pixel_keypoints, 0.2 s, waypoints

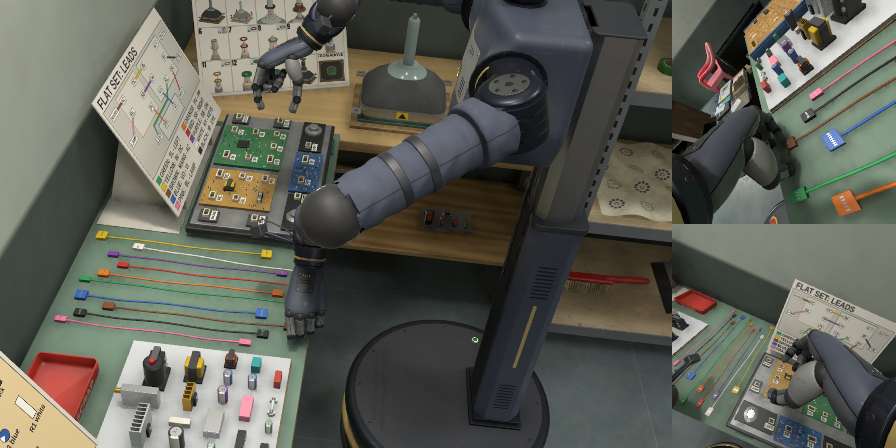R -119 -234 1529, -9 93 35, -99 -10 2, 31, tips 15 13 125, 15 74 126, 6 43 75, -10 40 66, -21 39 60. L -78 204 1503, -7 75 65, 9 -65 76, 5, tips 17 -31 106, 18 -59 108, 6 -43 74, -10 -40 66, -22 -39 59. Base. Camera 1899, 7 -75 -65

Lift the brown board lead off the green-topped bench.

R437243499443336499422333499t500509500i500494500m500500500r500500500l500500500 L461586496459647495458658498t501497498i501506497m500500498r500500498l501500498 B500500500
